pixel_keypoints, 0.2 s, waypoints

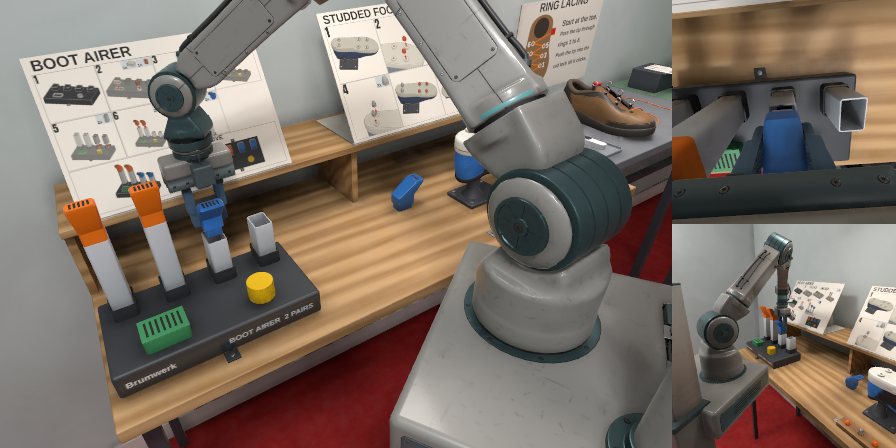R -226 -15 795, 5 83 55, 86 -32 40, 38. Base. Camera 603, -5 -83 -56

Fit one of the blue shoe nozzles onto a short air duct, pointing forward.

R358397503360495506386482501 B500500500
